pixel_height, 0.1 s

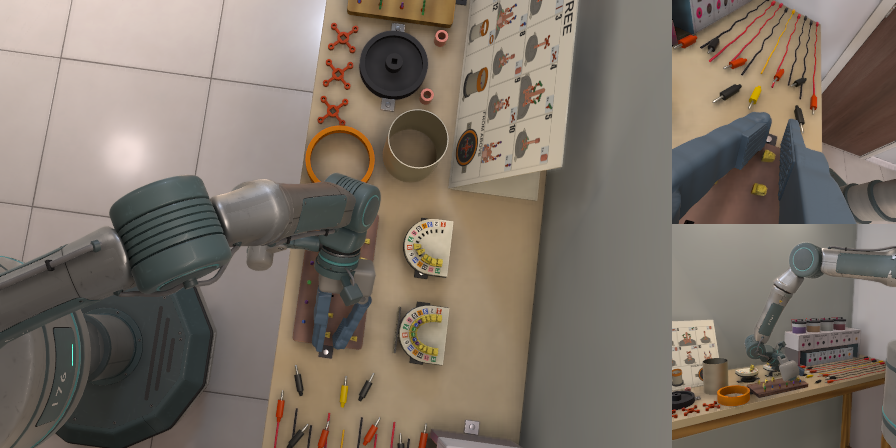R -5 1247 -29, -15 53 -84, -99 -11 11, 15. Base. Camera 1301, 1 99 13, 100 -1 0

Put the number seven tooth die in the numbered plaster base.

R321340052500503500500 B500500500
